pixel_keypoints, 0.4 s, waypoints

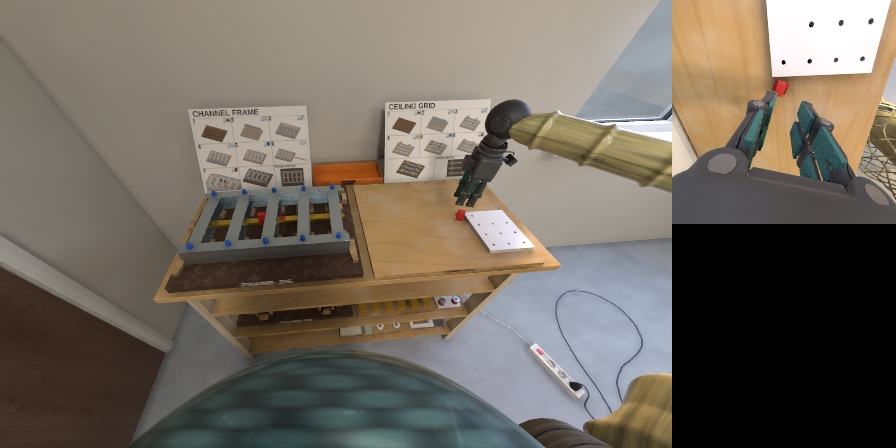R 402 -85 695, -1 70 72, -24 70 -68, 30. Base. Head 0 46. Camera 553, 0 -70 -72

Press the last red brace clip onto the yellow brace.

R653419534633460529636474531 B500500500
